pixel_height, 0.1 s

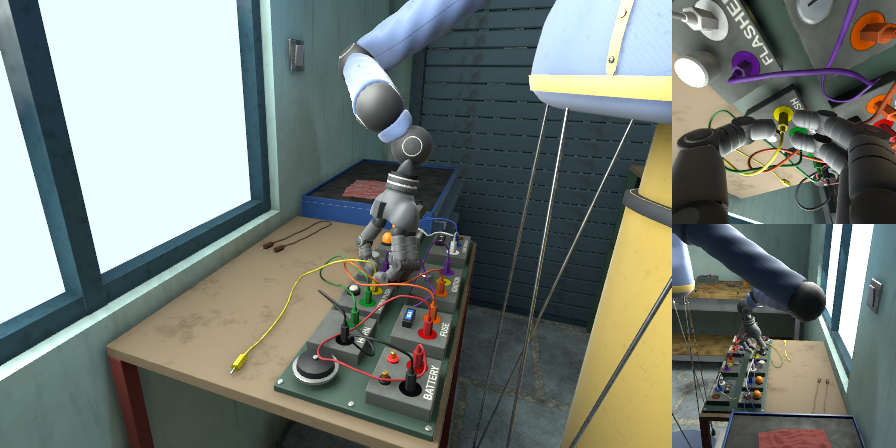R 87 386 712, -21 97 -15, 54 -1 -84, 18, tips 0 -21 159, 15 19 160, -15 20 160. Base. Camera 453, 0 36 93, 100 -1 0

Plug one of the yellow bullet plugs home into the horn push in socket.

R377274071506501483501t500499501i500500500m500500500 B500500500
